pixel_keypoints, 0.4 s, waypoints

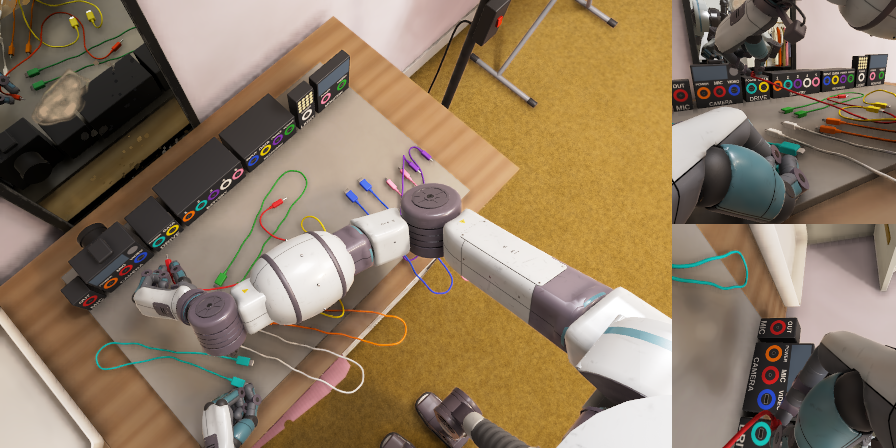R -350 96 1000, -18 -51 84, -98 20 -9, 0, tips 20 45 153, 24 70 155, 9 56 79. L -186 371 1036, 33 -23 92, 54 84 1, 0, tips 48 -78 126, 30 -53 80, 8 -50 80. Base. Camera 1095, 0 -31 -95

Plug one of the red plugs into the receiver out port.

R298684484297627483285638480t504525491i505475489m500500500 L384807511417761509411749509t499499499i500500500m500501500 B500500500
